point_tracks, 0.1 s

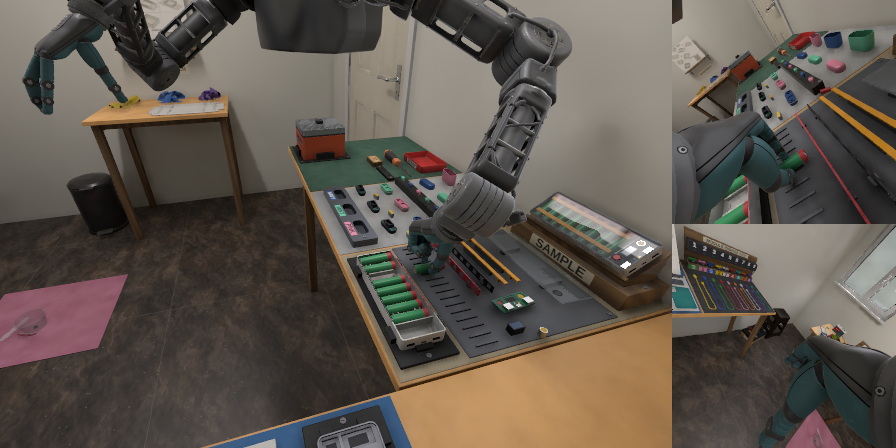R -456 -223 581, 0 85 53, -69 39 -61, 96, tips 15 -12 123, 21 106 124, 4 106 125, -13 107 122. L 188 82 647, 0 85 53, 26 51 -82, 5, tips 15 -33 123, 16 -61 125, 7 -44 72, -10 -40 64. Base. Camera 431, 0 -85 -53
0: (53.3, 22.5, 0.517)
1: (119.6, 95.8, 0.617)
2: (44.8, 105.6, 0.545)
3: (0.015, -0.012, 0.123)
4: (0.021, 0.106, 0.124)
5: (0.004, 0.106, 0.125)
6: (-0.013, 0.107, 0.122)
10: (437.8, 212.4, 0.582)
11: (430.8, 267.4, 0.636)
12: (424.7, 259.8, 0.657)
13: (0.015, -0.033, 0.123)
14: (0.016, -0.061, 0.125)
15: (0.007, -0.044, 0.072)
16: (-0.010, -0.040, 0.064)
base: (0.000, 0.000, 0.000)

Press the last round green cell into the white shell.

0: (53.4, 22.7, 0.517)
1: (119.7, 95.9, 0.617)
2: (44.9, 105.7, 0.546)
10: (437.8, 211.9, 0.582)
11: (430.3, 266.2, 0.638)
12: (425.4, 260.1, 0.654)
13: (0.016, -0.042, 0.121)
14: (0.017, -0.052, 0.122)
15: (0.007, -0.044, 0.069)
16: (-0.010, -0.040, 0.061)
